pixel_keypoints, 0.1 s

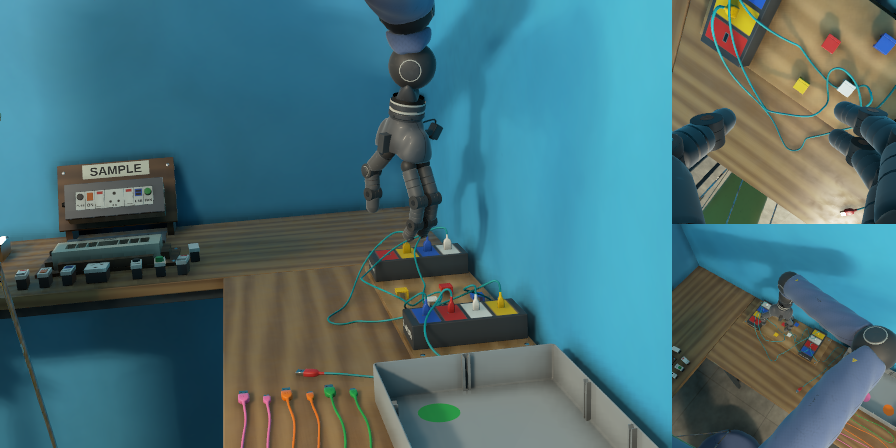R 101 -16 1574, -8 91 41, 59 38 -72, 96, tips 0 -60 177, 15 59 178, -15 58 178. Base. Camera 537, -6 -97 -24

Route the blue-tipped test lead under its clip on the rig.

R567391500549472498570504501t500512499i500489500m500489500 B500500500
